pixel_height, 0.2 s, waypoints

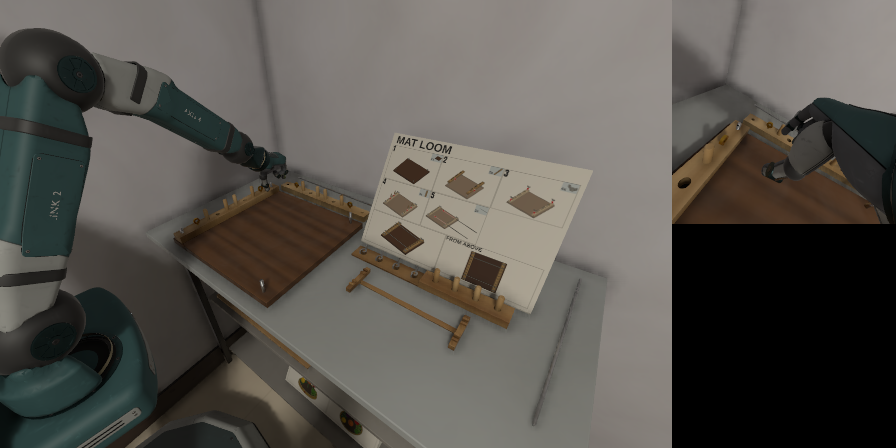R -206 422 857, -10 94 31, 63 -19 76, 36, tips 15 12 125, 15 82 126, 6 44 74. Base. Camera 526, -2 57 82, 100 4 0

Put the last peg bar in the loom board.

R293178104482502503498t500499500i500500499m500500501 B500500500
